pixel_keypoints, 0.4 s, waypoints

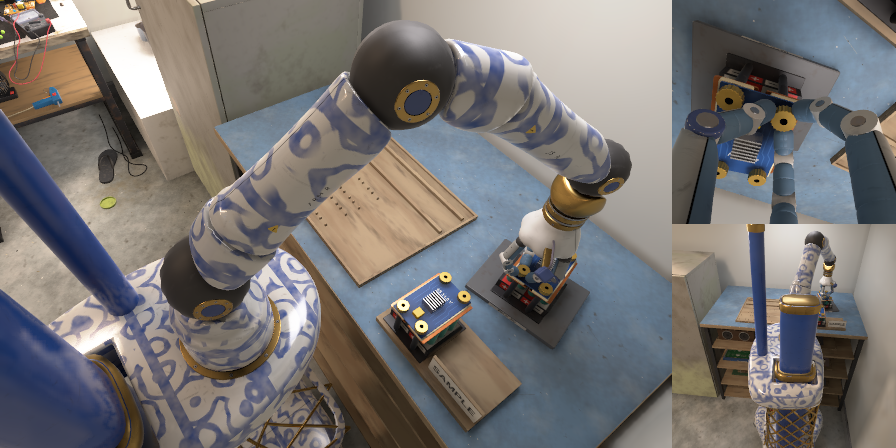R 334 80 745, -2 61 79, -58 -65 49, 17, tips 0 -16 146, 14 8 146, -15 8 146. Base. Camera 1597, 2 -61 -79

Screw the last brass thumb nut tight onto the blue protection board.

R714507505690574509680561500t500506498i493496497m506496497 B500500500
